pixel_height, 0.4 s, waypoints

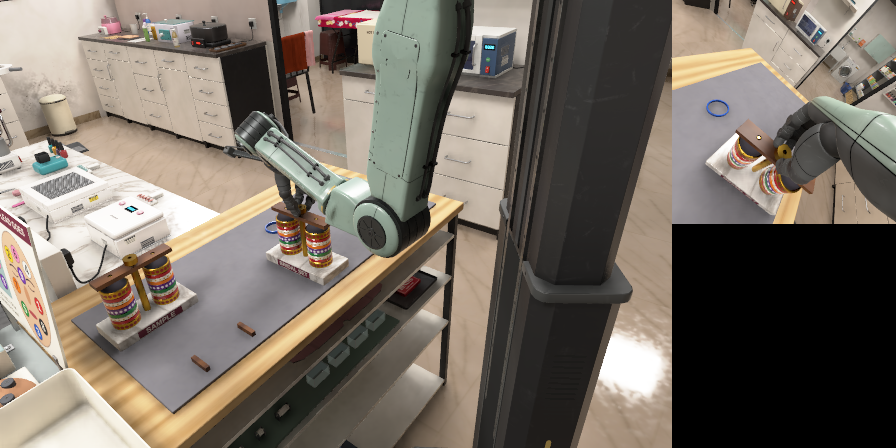R -129 548 1012, 0 100 0, 53 0 85, 16, tips 12 37 147, 32 69 149, 8 77 149, -13 51 67. Base. Camera 723, -4 51 86, 100 7 0

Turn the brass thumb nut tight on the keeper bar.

R299206175499519500485t519530489i496488495m499483493r500499501 B500500500
